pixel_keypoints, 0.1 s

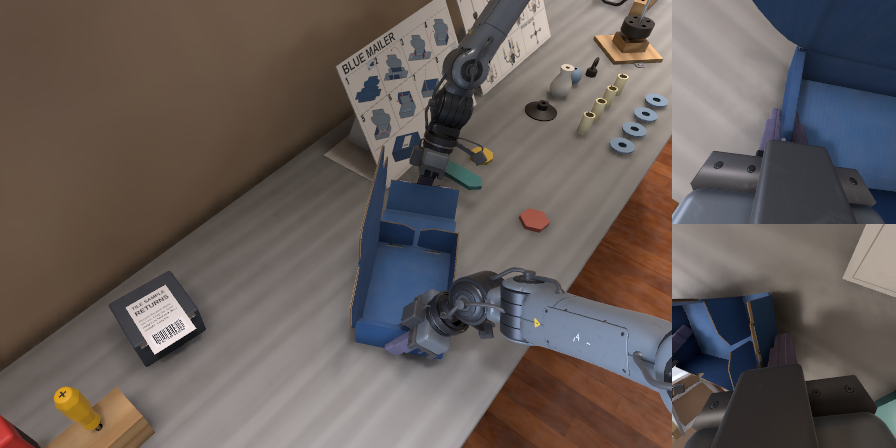R 177 -48 1093, -25 88 41, 13 -39 91, 0. L 106 209 895, -50 48 71, 22 -73 65, 13. Base. Camera 1625, -1 -66 -75

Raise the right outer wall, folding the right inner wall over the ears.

R603386471582465481581459481 L605645508562668504559689508 B500500500
